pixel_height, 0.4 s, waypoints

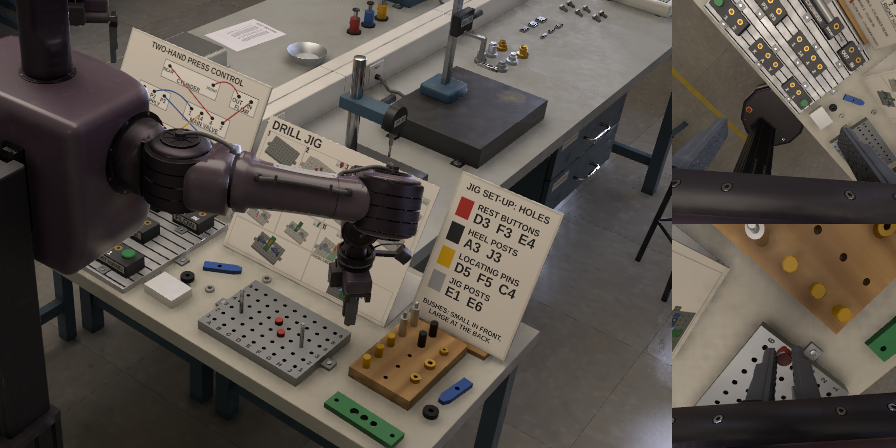R 124 1182 1426, 0 100 0, 14 0 -99, 14. L -411 820 1695, 0 100 0, 99 0 14, 110. Base. Camera 1274, 5 57 82, 100 -8 0

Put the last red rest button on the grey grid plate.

R276303080500500500493 L079054454500500500500 B500500500
